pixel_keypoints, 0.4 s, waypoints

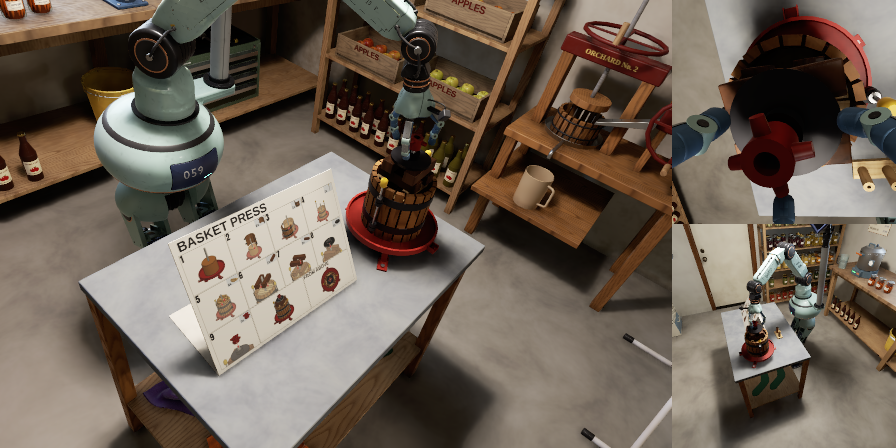R 187 -200 1145, 5 72 69, -99 14 -8, 85, tips 0 -51 147, 44 25 147, -44 25 147. Base. Camera 1634, 15 -74 -66

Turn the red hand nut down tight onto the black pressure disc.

R572313500593373499549384501t500500500i501501500m499501500 B500500500
